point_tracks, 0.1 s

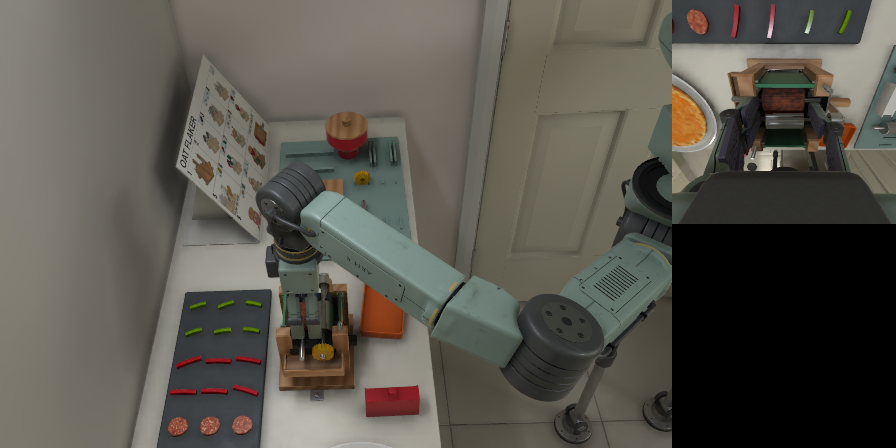R -45 133 1050, 5 68 73, 0 -73 69, 63. Camera 1728, -5 -69 -73
0: (298.9, 258.7, 0.963)
1: (305.0, 331.2, 1.022)
2: (306.5, 287.6, 1.079)

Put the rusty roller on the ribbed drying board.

0: (299.0, 258.7, 0.963)
1: (305.3, 325.7, 1.029)
2: (306.4, 292.6, 1.072)
